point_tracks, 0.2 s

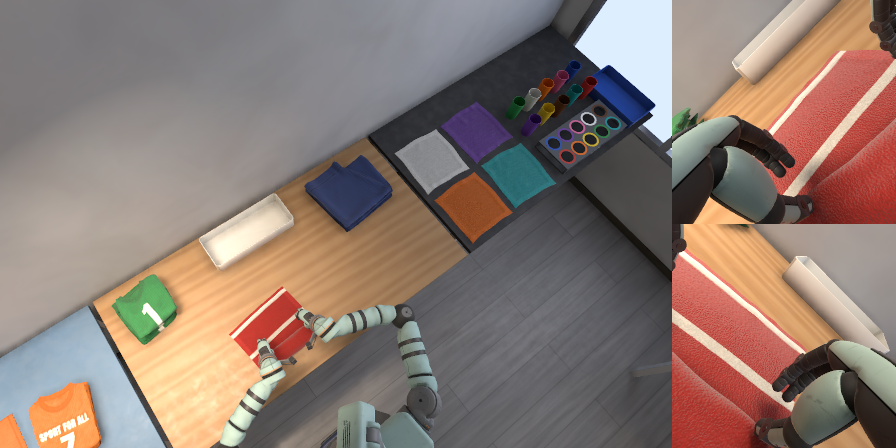R -127 376 1827, -16 42 90, -63 -74 23, 28, tips 13 19 104, 18 60 105, 3 59 105. L -255 469 1778, 1 31 95, 56 79 -26, 29, tips 13 -18 104, 17 -60 105, 4 -60 105. Base. Camera 2662, 5 -39 -92
0: (305.2, 313.0, 1.720)
1: (305.9, 325.6, 1.822)
2: (298.2, 315.8, 1.833)
3: (0.013, 0.019, 0.104)
4: (0.018, 0.060, 0.105)
5: (0.003, 0.059, 0.105)
10: (262.2, 346.1, 1.663)
11: (270.4, 353.7, 1.771)
12: (263.7, 342.5, 1.784)
13: (0.013, -0.018, 0.104)
14: (0.017, -0.060, 0.105)
15: (0.004, -0.060, 0.105)
base: (0.000, 0.000, 0.000)

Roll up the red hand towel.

0: (307.4, 315.4, 1.710)
1: (306.4, 326.4, 1.815)
2: (298.8, 316.2, 1.823)
3: (0.013, 0.018, 0.104)
10: (263.6, 348.8, 1.654)
11: (270.8, 354.2, 1.765)
12: (263.9, 342.9, 1.775)
13: (0.013, -0.019, 0.104)
15: (0.004, -0.061, 0.105)
